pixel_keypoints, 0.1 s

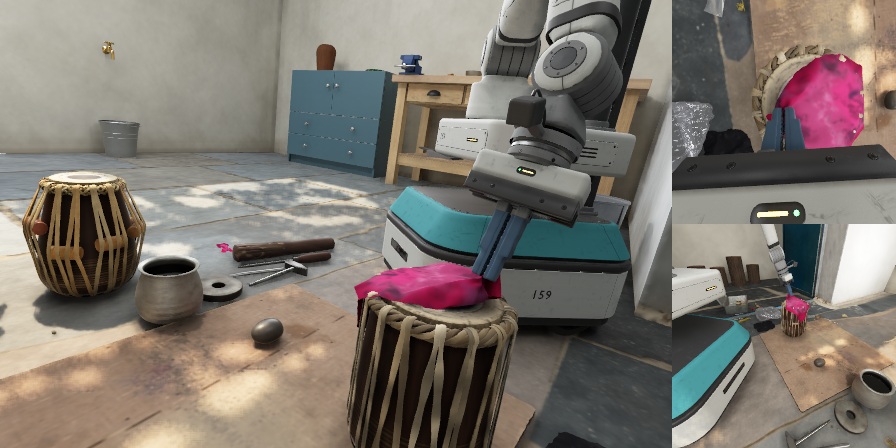R 167 48 416, -40 91 5, -73 -36 58, 2. Camera 433, 10 -96 -26

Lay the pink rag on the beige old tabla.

R711435485678596477653579483
